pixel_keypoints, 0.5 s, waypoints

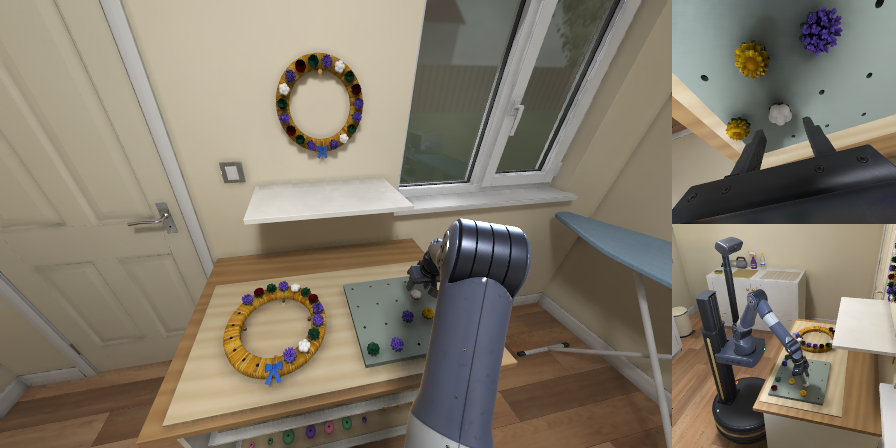R 296 227 812, -4 65 76, -99 5 -10, 54. Base. Head -10 30. Camera 691, 0 -87 -50

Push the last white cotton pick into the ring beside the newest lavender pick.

R591575513 B500500500
